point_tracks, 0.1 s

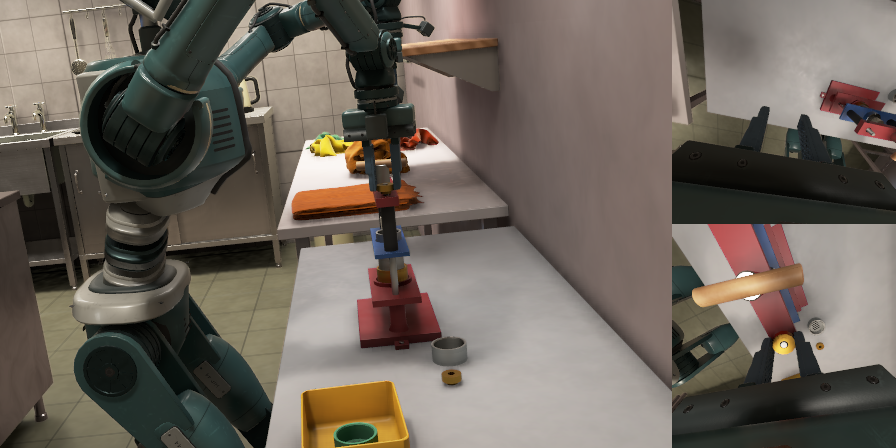R 79 -67 1277, 11 97 23, 98 -6 -20, 27. L 116 -254 1615, 11 97 22, 0 22 -98, 38. Base. Camera 496, -11 -97 -22
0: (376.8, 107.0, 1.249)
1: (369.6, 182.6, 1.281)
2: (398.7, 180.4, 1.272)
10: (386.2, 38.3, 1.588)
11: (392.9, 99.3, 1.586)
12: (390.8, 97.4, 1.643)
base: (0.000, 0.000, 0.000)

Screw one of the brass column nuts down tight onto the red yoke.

0: (378.1, 106.9, 1.248)
1: (378.8, 182.0, 1.277)
2: (391.3, 181.2, 1.272)
10: (386.4, 38.2, 1.588)
11: (393.1, 99.3, 1.586)
12: (391.1, 97.4, 1.643)
